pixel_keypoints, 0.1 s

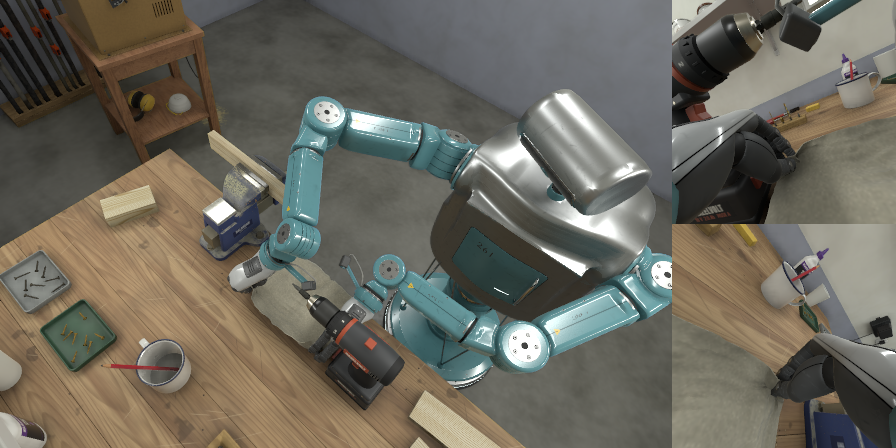R -197 143 920, -16 38 91, -93 26 -28, 0, tips 14 39 125, 20 50 125, 4 47 126. L -41 262 853, -57 65 50, 29 -41 87, 0, tips 15 -41 123, 22 -54 125, 4 -54 124. Camera 886, 8 -57 -82

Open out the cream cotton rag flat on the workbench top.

R394588483403607484395612484t503519493i499488495m501495497 L498659477467698482464709482t502490496i499508497m500502499
